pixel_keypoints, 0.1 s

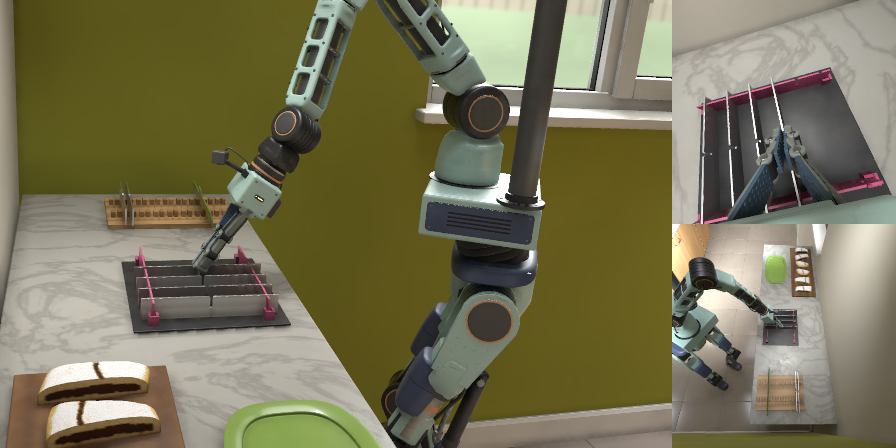R -232 64 1465, -58 81 10, -29 -32 90, 2. Camera 567, 8 -95 -30

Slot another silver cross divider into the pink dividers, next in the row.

R406479502369563504367558500
